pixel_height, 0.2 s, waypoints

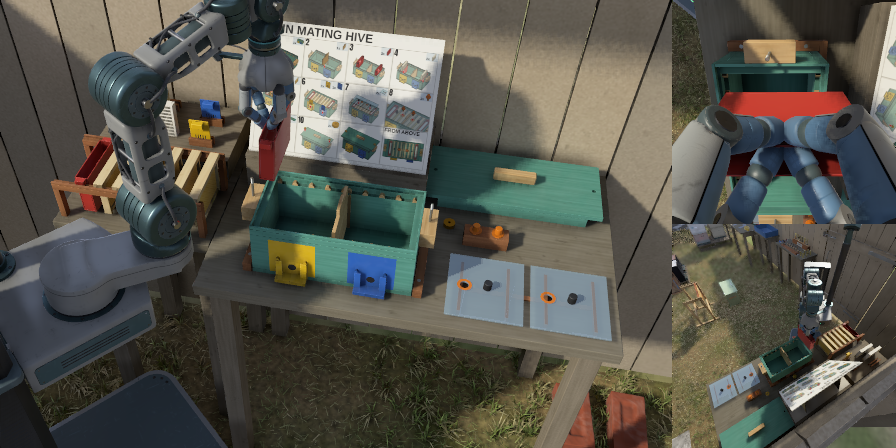R -116 891 1189, -1 100 0, 83 1 56, 2, tips 0 -11 156, 11 0 156, 0 11 156, -11 0 157. Base. Camera 1223, 1 70 71, 100 -2 0

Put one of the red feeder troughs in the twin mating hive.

R295124327500500499498t499525483i465499472m498463470r539499467 B500500500
